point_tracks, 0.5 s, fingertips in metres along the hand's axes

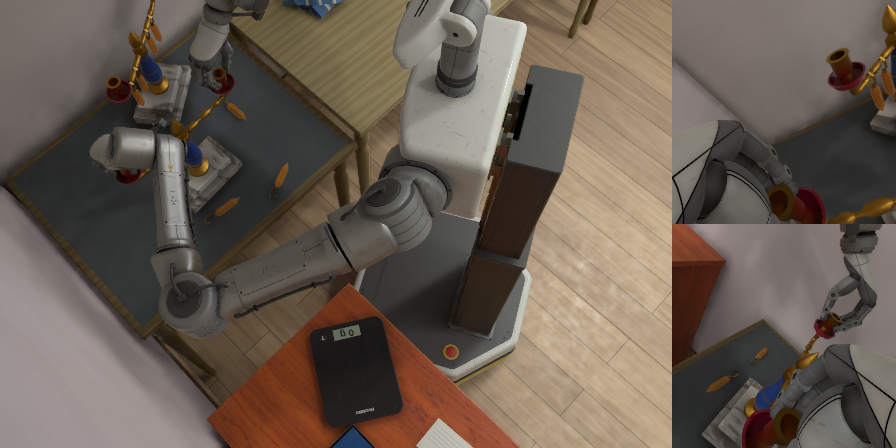R -268 -343 1683, 7 37 93, -57 78 -26, 22, tips 16 33 134, 25 71 136, 6 71 135, -11 66 131. L -464 -127 1607, 7 38 92, 87 44 -24, 22, tips 16 -34 134, 25 -71 135, 5 -72 136, -11 -66 132. Base. Camera 1702, -7 -38 -92
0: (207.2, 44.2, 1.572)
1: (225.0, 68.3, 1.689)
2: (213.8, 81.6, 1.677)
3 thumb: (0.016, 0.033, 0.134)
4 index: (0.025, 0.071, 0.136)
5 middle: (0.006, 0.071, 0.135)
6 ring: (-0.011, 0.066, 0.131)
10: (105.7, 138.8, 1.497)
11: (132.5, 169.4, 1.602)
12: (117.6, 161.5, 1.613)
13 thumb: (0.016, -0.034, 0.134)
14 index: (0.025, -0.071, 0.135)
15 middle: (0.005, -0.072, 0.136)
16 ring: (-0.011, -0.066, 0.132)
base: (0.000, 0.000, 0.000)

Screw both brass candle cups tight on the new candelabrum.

0: (207.6, 44.6, 1.571)
1: (225.6, 75.1, 1.681)
2: (213.7, 76.2, 1.682)
3 thumb: (0.017, 0.056, 0.126)
4 index: (0.023, 0.055, 0.131)
5 middle: (0.006, 0.063, 0.132)
6 ring: (-0.011, 0.065, 0.131)
10: (104.8, 139.8, 1.496)
11: (124.8, 171.4, 1.602)
12: (123.2, 160.9, 1.612)
13 thumb: (0.017, -0.057, 0.125)
14 index: (0.023, -0.054, 0.130)
15 middle: (0.006, -0.061, 0.132)
16 ring: (-0.011, -0.065, 0.132)
